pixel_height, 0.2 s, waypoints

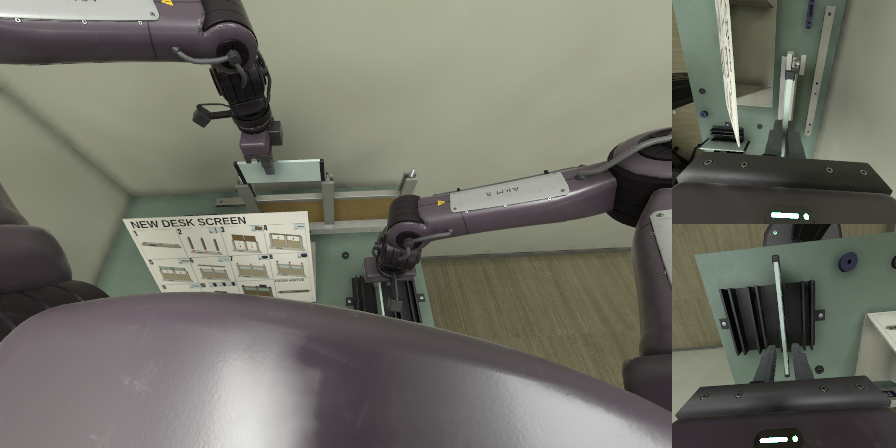R 119 656 186, 0 100 0, -100 0 -5, 22. L -150 450 391, 0 100 -1, -4 1 100, 6. Base. Camera 772, 0 88 48, 100 0 0

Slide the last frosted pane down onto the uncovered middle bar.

R380281108 L269164321500500500495 B500500500
